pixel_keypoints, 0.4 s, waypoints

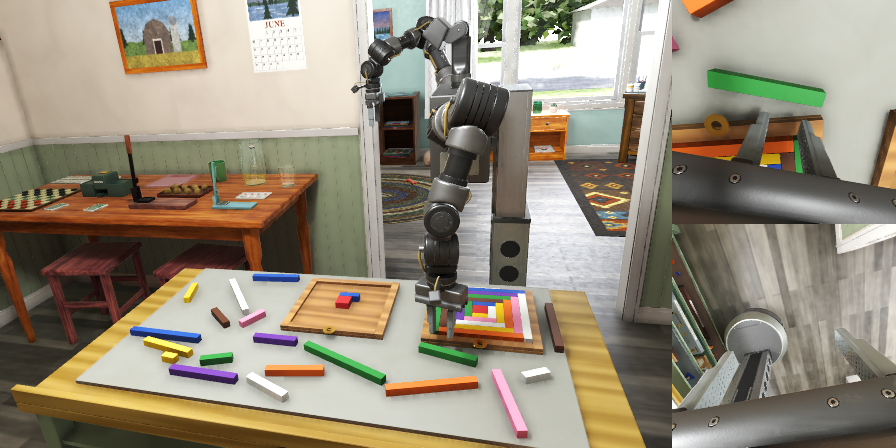R 163 -433 2008, 8 93 35, 28 -36 89, 110. L 248 249 1124, 8 93 35, -83 -13 54, 33. Base. Camera 711, -8 -93 -35

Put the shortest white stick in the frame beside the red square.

R536301500 L633606446624669455641686440 B500500500
